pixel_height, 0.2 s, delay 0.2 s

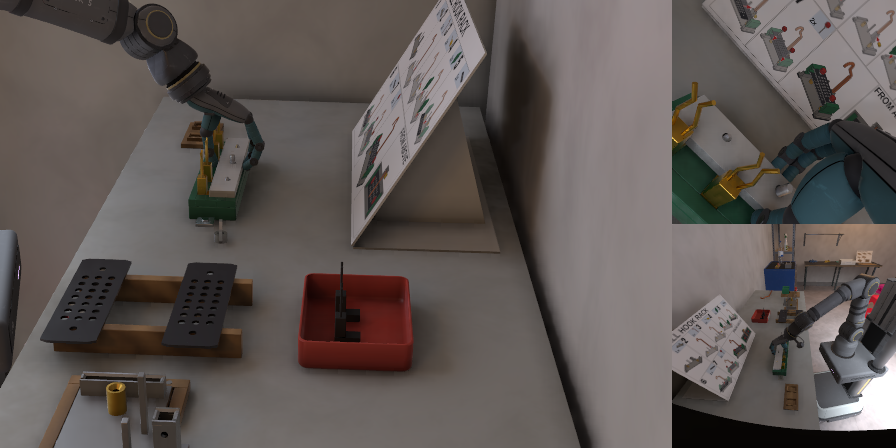R -136 560 1373, 1 100 -2, 100 -1 -4, 34, tips 12 15 104, 20 62 106, 5 62 106. Base. Camera 602, 1 43 90, 100 -3 0

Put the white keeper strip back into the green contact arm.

R230160041500500500514t501491500i500506499m500505499 B500500500
